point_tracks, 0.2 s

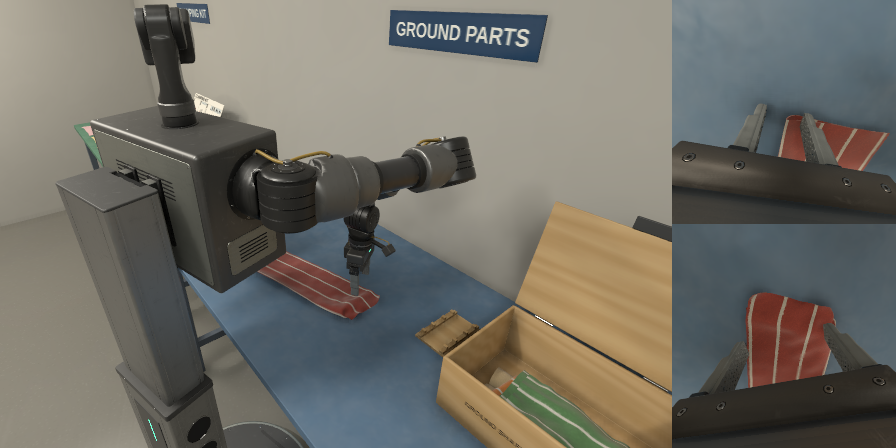R 70 161 1168, 1 87 49, -35 47 -81, 92. L -296 138 1350, 6 83 55, 62 -47 64, 42. Base. Camera 803, -1 -87 -49
0: (360.1, 243.9, 1.109)
1: (365.2, 268.5, 1.213)
2: (353.3, 291.3, 1.122)
10: (238.2, 235.2, 1.284)
11: (252.3, 260.0, 1.370)
12: (238.1, 270.1, 1.330)
base: (0.000, 0.000, 0.000)

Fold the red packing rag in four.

0: (358.6, 240.8, 1.115)
1: (361.6, 265.2, 1.221)
2: (354.3, 288.4, 1.127)
10: (238.7, 232.2, 1.280)
11: (251.6, 258.4, 1.363)
12: (237.1, 267.8, 1.322)
